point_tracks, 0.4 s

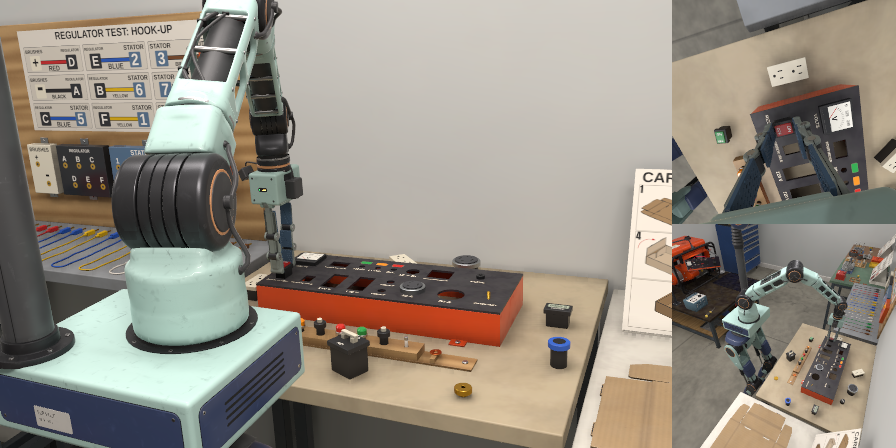R -106 69 1421, 7 96 28, 43 -28 86, 32. Base. Camera 560, -6 -96 -28
0: (276.1, 199.2, 1.387)
1: (274.9, 262.2, 1.398)
2: (288.0, 253.6, 1.443)
base: (0.000, 0.000, 0.000)

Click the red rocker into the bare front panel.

0: (276.4, 204.6, 1.389)
1: (276.8, 266.5, 1.405)
2: (286.9, 259.7, 1.440)
